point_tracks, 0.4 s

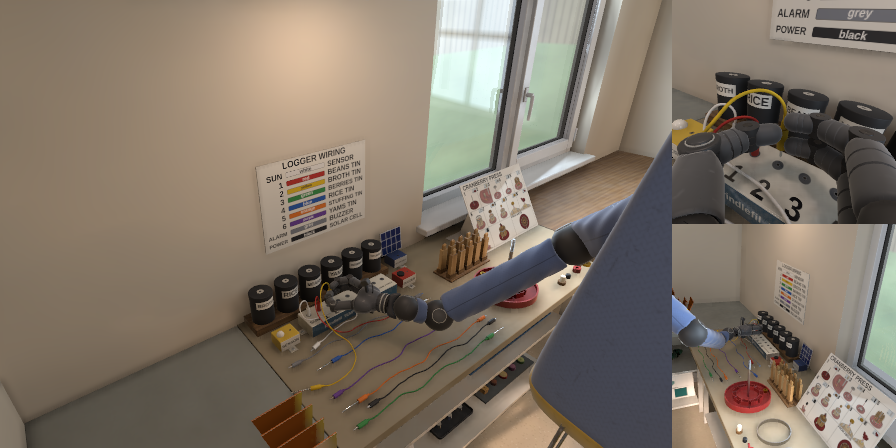R -21 218 1381, -87 -12 47, 47 -50 73, 2, tips 0 -14 159, 15 9 160, -15 11 161. Base. Camera 937, -3 -89 -46
0: (361.7, 297.4, 1.325)
1: (327.0, 291.9, 1.373)
2: (330.1, 287.8, 1.389)
3: (0.000, -0.014, 0.159)
4: (0.015, 0.009, 0.160)
5: (-0.015, 0.011, 0.161)
base: (0.000, 0.000, 0.000)

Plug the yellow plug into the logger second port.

0: (361.7, 297.4, 1.325)
1: (327.2, 291.8, 1.375)
2: (330.1, 288.0, 1.390)
3: (0.000, 0.005, 0.146)
4: (0.015, -0.005, 0.151)
5: (-0.015, -0.006, 0.151)
